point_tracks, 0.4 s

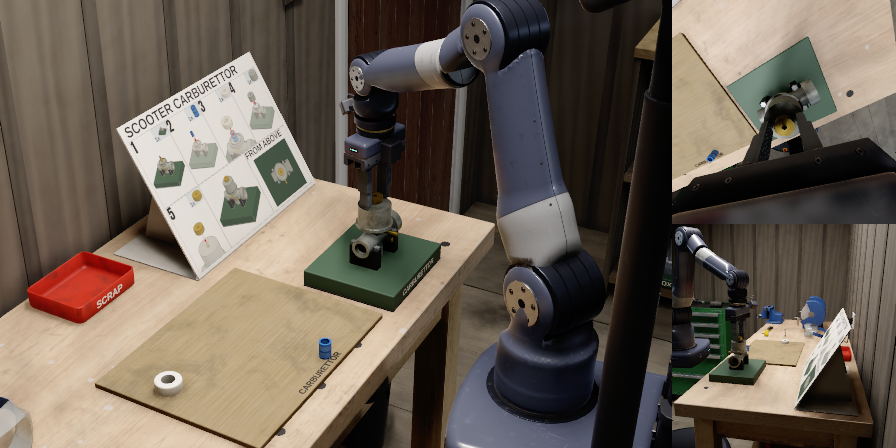R 66 -50 1820, 1 87 49, 65 -38 66, 37. Base. Camera 1017, 0 -87 -50
0: (374.2, 130.7, 1.761)
1: (363.1, 200.1, 1.802)
2: (383.6, 188.3, 1.839)
base: (0.000, 0.000, 0.000)

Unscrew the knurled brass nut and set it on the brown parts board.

0: (374.7, 130.3, 1.761)
1: (357.2, 193.0, 1.823)
2: (389.9, 194.5, 1.818)
